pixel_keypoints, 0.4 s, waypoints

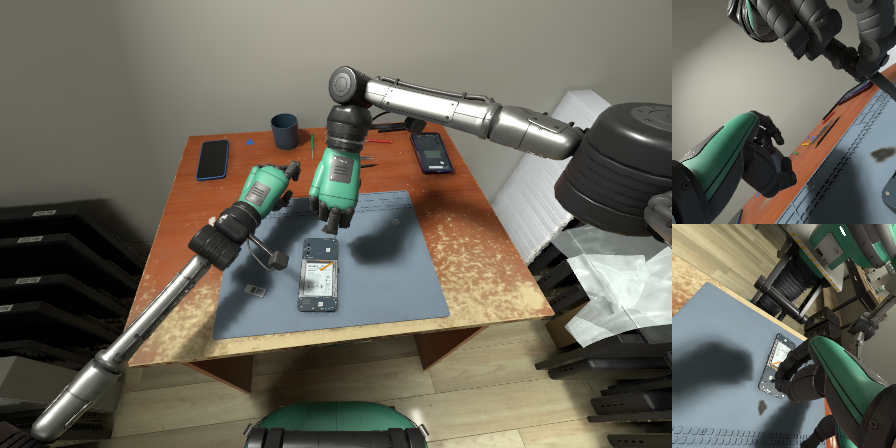R 7 -5 519, -10 55 83, -14 82 -55, 0, tips 13 38 125, 21 48 122, 4 54 123, -9 33 67, -19 34 62. L -93 -85 609, 26 -20 94, -38 88 29, 10, tips 17 -29 107, 18 -65 108, 6 -43 74, -10 -40 66, -21 -40 60. Base. Head 0 44. Camera 1258, 0 -60 -80

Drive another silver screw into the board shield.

R511431503505487506502504501t498508497i500499500m501495498r500500500l501500500 L429448500455448498459433501t500500500i500501500m500500500r500500499l500500500 B500500500 E500500
